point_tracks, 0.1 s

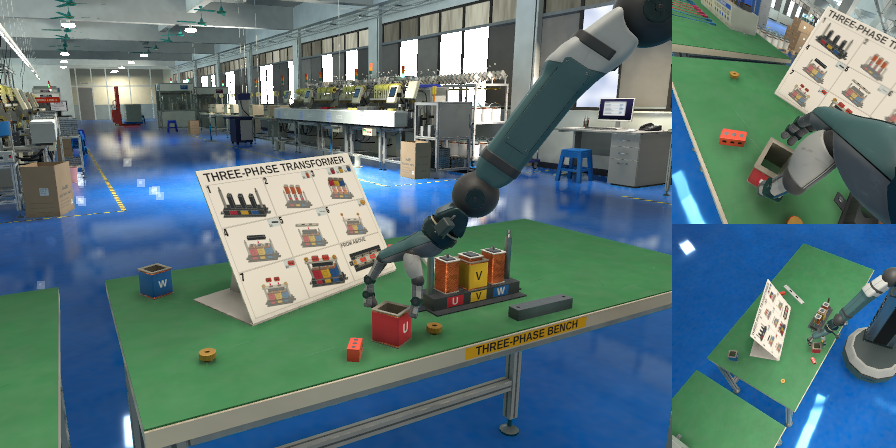R 96 140 940, -16 99 -2, -81 -12 57, 71, tips 15 4 125, 21 90 126, 4 89 126. Base. Camera 416, -1 -97 -23
0: (401.3, 235.6, 0.942)
1: (413.7, 309.3, 0.914)
2: (368.4, 298.5, 0.966)
3: (0.015, 0.004, 0.125)
4: (0.021, 0.090, 0.126)
5: (0.004, 0.089, 0.126)
base: (0.000, 0.000, 0.000)

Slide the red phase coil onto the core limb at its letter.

0: (402.0, 240.6, 0.944)
1: (411.9, 314.0, 0.918)
2: (370.1, 303.3, 0.966)
3: (0.015, 0.008, 0.125)
4: (0.022, 0.088, 0.126)
5: (0.004, 0.084, 0.126)
